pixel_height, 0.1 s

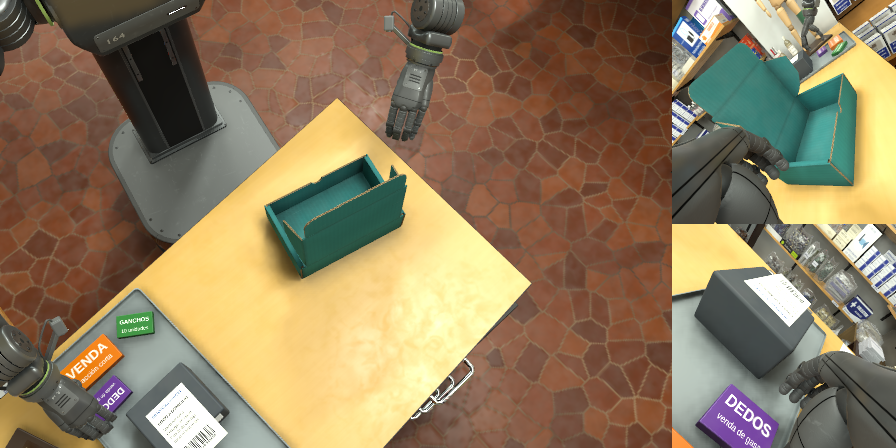R -390 1131 99, 0 100 1, 76 1 -65, 58, tips 12 4 104, 18 74 105, 3 75 105, -10 75 102, -23 77 91. L 125 1053 601, -6 98 -16, 33 17 93, 57, tips 12 -5 104, 18 -74 105, 4 -74 105, -11 -75 102, -23 -76 91. Base. Camera 1184, 1 94 35, 100 -1 0

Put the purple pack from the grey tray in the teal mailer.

R101406018500500500501t500500500i500499500m500500500r500500500l500500500 L397118131500500500501t500501500i500500500r500501500l500500500 B500500500
